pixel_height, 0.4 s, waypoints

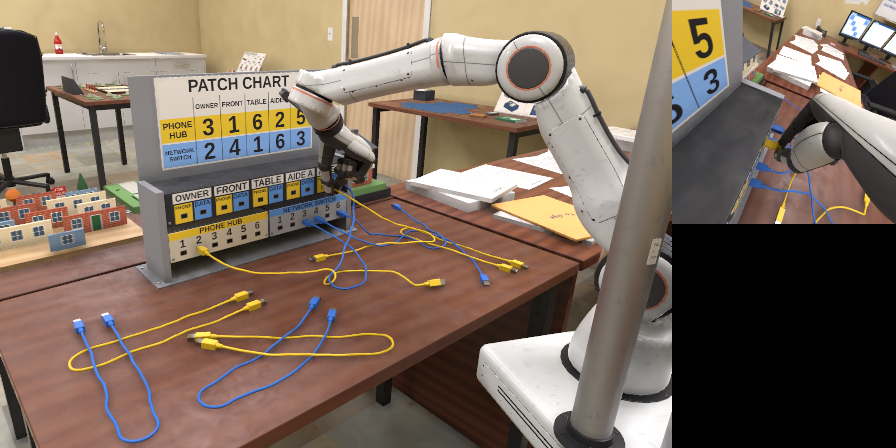R 2 361 1197, -19 95 23, 78 0 63, 0, tips 20 57 176, 23 79 178, 9 63 91, -14 60 81, -31 59 73. Base. Camera 508, 1 36 93, 100 -2 0

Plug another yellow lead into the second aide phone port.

R332179167500497500527t501475500i498520500m499499509r500497512l500498508 B500500500
